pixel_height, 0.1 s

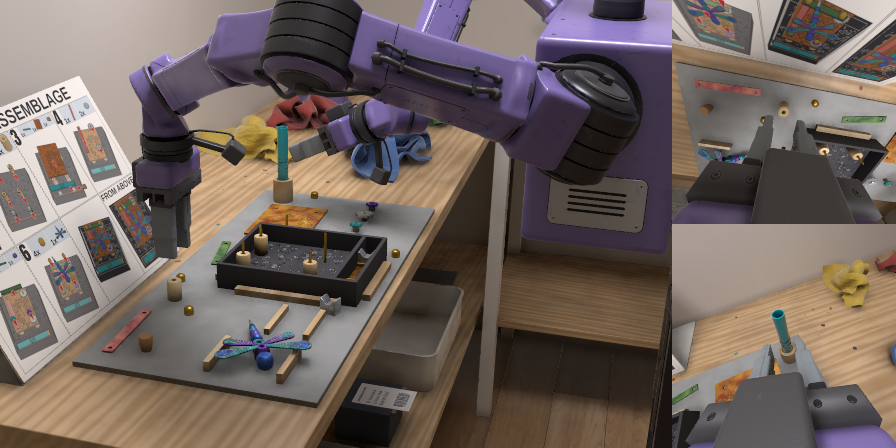R -47 488 1603, -75 46 46, 52 0 85, 32. L -212 507 1227, 0 100 0, 29 0 96, 31. Base. Camera 597, 0 36 93, 100 -1 0

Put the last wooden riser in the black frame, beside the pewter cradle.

R304148109 L172249080 B500500500
